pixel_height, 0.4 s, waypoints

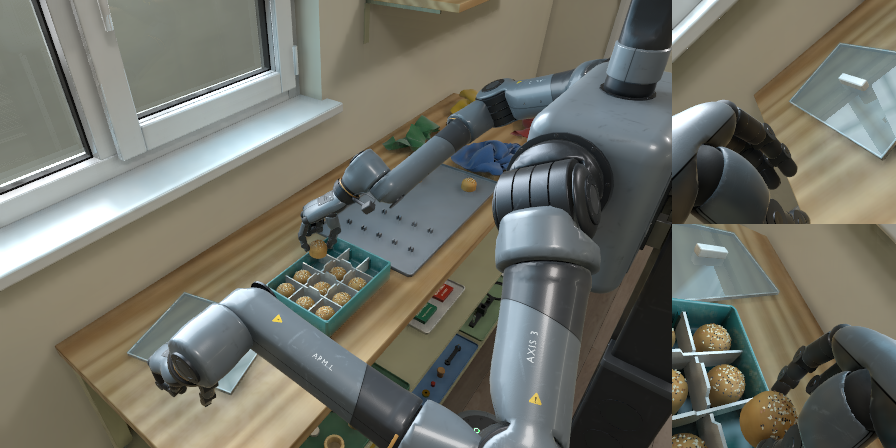R -52 713 900, -6 100 0, -100 -6 -6, 21, tips 17 21 124, 26 72 125, 6 45 63, -14 42 57. L -222 633 446, 0 100 0, 77 0 -64, 29, tips 17 -24 123, 26 -70 125, 6 -70 124, -13 -40 67. Base. Camera 801, -1 59 81, 100 1 0

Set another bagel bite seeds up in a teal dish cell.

R317249068500500500485t501506499i499494499m500500500r500499500 L195388168500500500501t500500500i500500499m500500500r500500500 B500500500
